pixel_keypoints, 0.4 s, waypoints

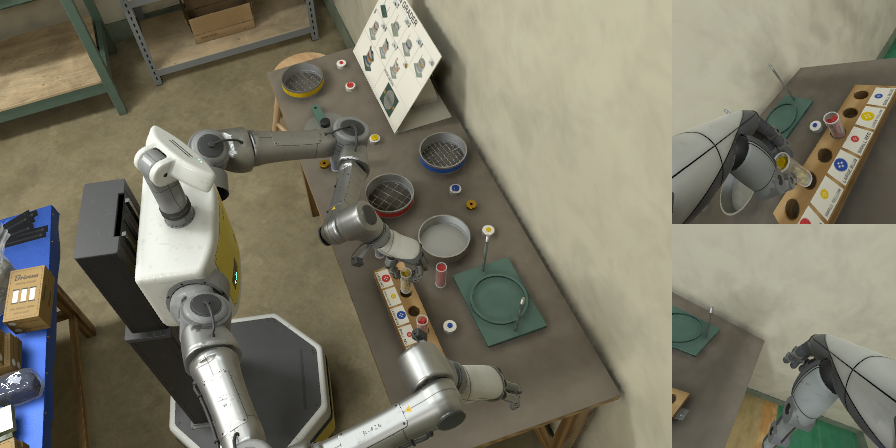R 276 335 1321, 10 57 81, 99 -14 -2, 104, tips 9 -10 133, 25 112 135, 7 113 135, -11 113 131. L 175 128 1702, 10 57 81, -99 -5 16, 20, tips 16 -32 134, 25 -68 135, 6 -68 135, -11 -47 60. Base. Camera 1597, -10 -57 -81

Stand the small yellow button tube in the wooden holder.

R645719500609762500671749500 L566540505562577504572578506t501482494i499510497m500508497r500501500 B500499500
